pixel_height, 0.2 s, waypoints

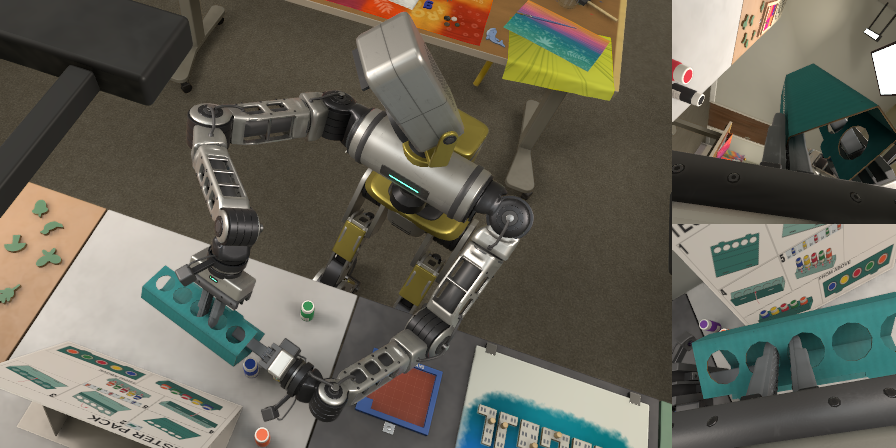R -156 969 355, -28 85 -44, -82 2 57, 13. L -101 1028 343, -82 0 57, -11 -98 -16, 1. Base. Camera 1240, 7 86 50, 100 -8 0

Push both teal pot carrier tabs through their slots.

R204325251500501500494 L239334211541499471499
